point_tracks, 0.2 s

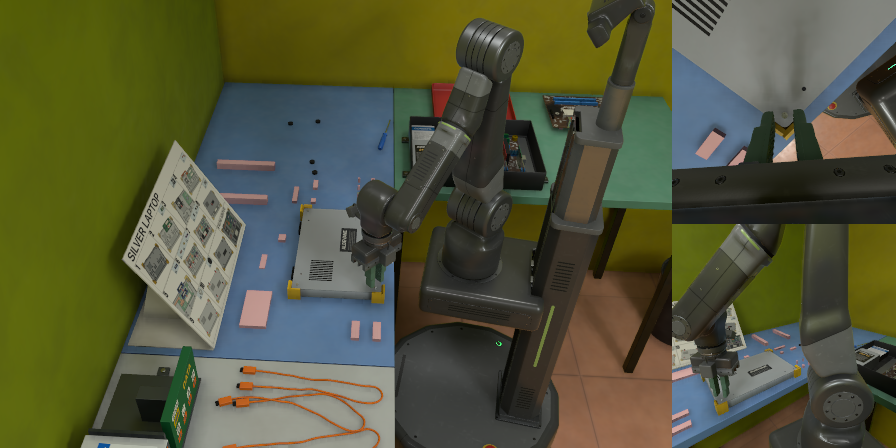R 89 125 1547, 0 76 64, 75 -43 51, 18. Base. Camera 1151, 0 -76 -65
0: (376.1, 238.3, 1.469)
1: (367.9, 281.7, 1.537)
2: (379.9, 273.9, 1.556)
base: (0.000, 0.000, 0.000)

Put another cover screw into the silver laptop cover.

0: (375.0, 240.8, 1.476)
1: (367.5, 283.1, 1.545)
2: (378.2, 276.1, 1.562)
